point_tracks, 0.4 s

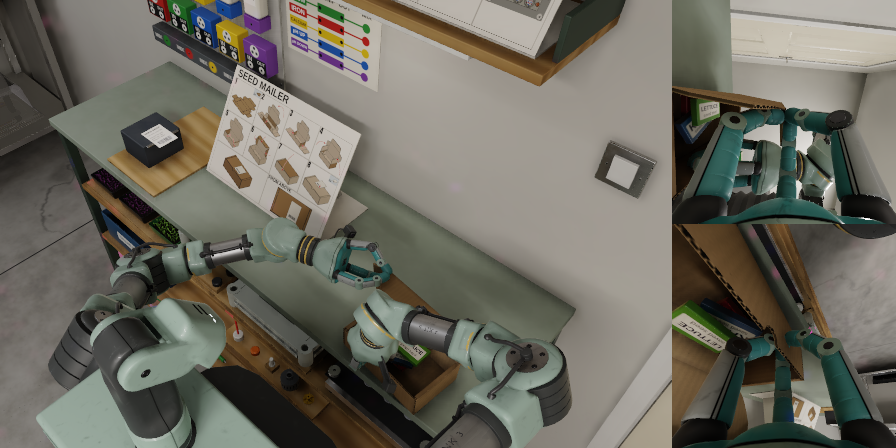R 63 264 1221, -6 46 89, -97 -23 6, 0, tips 0 -6 145, 7 5 146, -6 1 145. L 99 102 1194, 92 29 -28, 23 -95 -23, 2, tips 0 9 141, 6 -4 141, -10 2 140. Base. Camera 1106, 0 -69 -72
0: (373.2, 337.0, 1.114)
1: (371.3, 355.7, 1.220)
2: (361.6, 353.3, 1.221)
3: (0.000, -0.006, 0.145)
4: (0.007, 0.005, 0.146)
5: (-0.006, 0.001, 0.145)
10: (329.5, 256.4, 1.227)
11: (386.8, 269.8, 1.191)
12: (384.0, 280.1, 1.196)
13: (0.000, 0.009, 0.141)
14: (0.006, -0.004, 0.141)
15: (-0.010, 0.002, 0.140)
base: (0.000, 0.000, 0.000)

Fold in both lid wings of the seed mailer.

0: (373.0, 336.9, 1.114)
1: (380.9, 357.9, 1.219)
2: (351.7, 350.6, 1.222)
3: (0.000, 0.021, 0.125)
4: (-0.027, -0.015, 0.112)
5: (0.028, -0.016, 0.112)
10: (327.7, 263.7, 1.224)
11: (385.9, 274.8, 1.192)
12: (384.3, 283.6, 1.202)
13: (0.000, -0.002, 0.136)
14: (-0.009, 0.005, 0.130)
15: (0.009, 0.005, 0.131)
